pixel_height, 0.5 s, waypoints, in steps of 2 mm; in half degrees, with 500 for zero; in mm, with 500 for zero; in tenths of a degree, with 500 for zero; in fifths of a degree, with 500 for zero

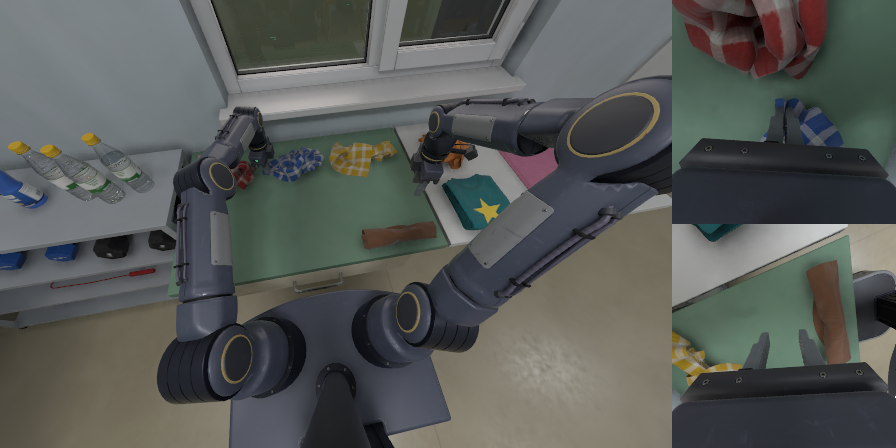R 250 540 443, 0 100 0, -9 0 -100, 40. L -268 658 617, 0 100 1, 6 -1 100, 2. Base. Head -10 60. Camera 1432, 0 87 49, 100 0 0

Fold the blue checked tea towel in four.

R416185446 L266168395501499498498 B500500500
